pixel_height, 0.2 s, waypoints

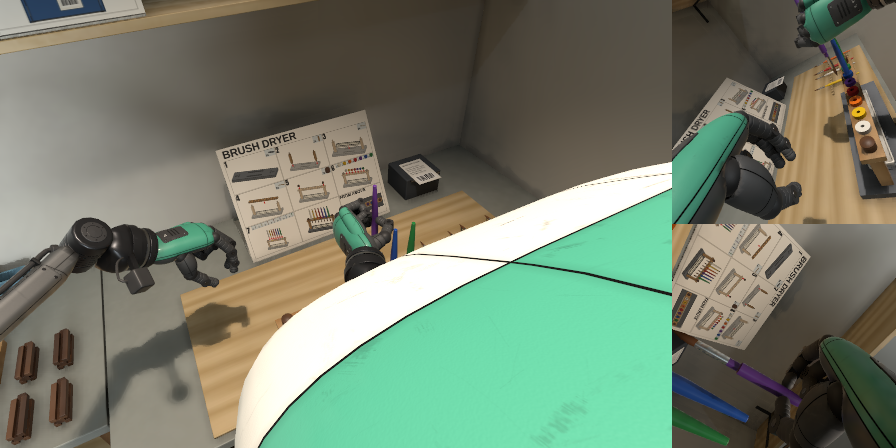R 51 459 542, 58 6 82, -82 -1 58, 2, tips 17 34 106, 18 57 108, 6 45 63, -10 43 56, -22 42 51. L -225 513 461, 23 96 13, -66 26 -70, 22, tips 15 -28 124, 24 -65 125, 7 -65 125, -10 -40 66, -21 -39 60. Base. Camera 763, -3 66 75, 100 5 0

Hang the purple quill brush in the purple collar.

R380226292505499496498t500504498i501495498m500500500r500500500l500500500 L221271250500500500501t500500500i500500500m500500500r500500500l500500500
